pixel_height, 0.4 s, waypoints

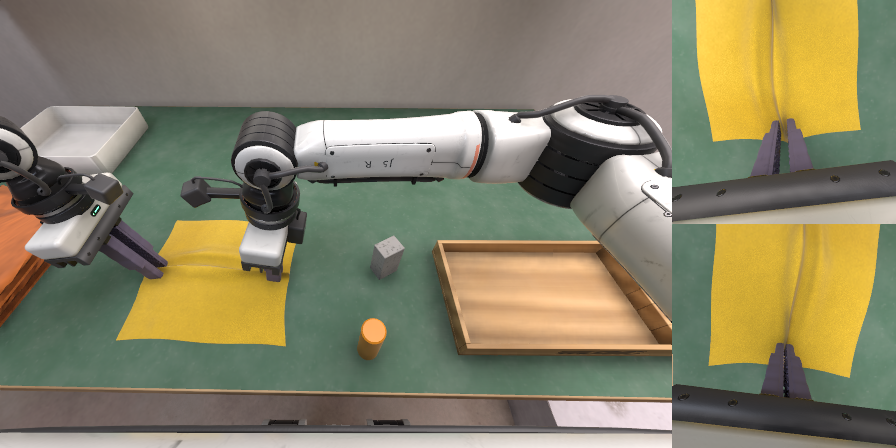R -108 425 230, -15 99 1, 8 1 100, 3. L -322 425 239, 15 99 1, 2 0 -100, 11. Base. Head 0 52. Camera 440, 0 78 62, 100 0 0

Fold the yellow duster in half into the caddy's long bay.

R274272011500500500503 L155268011499500500494 B500500500
